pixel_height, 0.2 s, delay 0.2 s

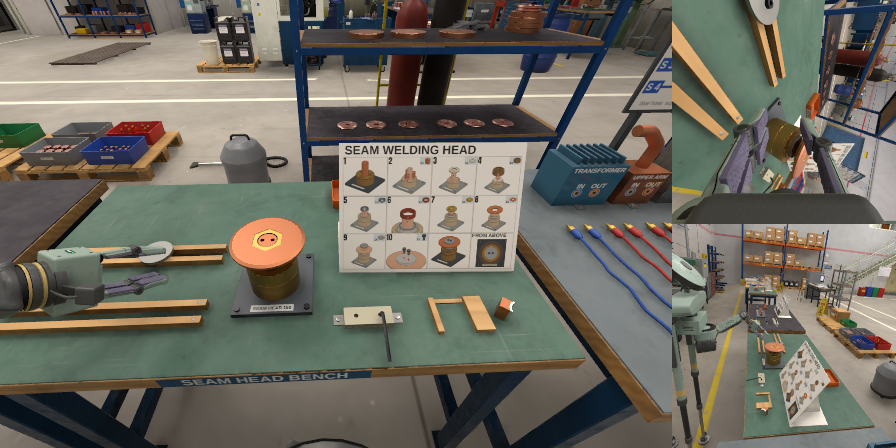R -338 398 357, 44 54 72, 14 -83 54, 41. Base. Head -4 40. Camera 538, 0 64 77, 100 0 0

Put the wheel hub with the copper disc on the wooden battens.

R204275137557525478487 E499500
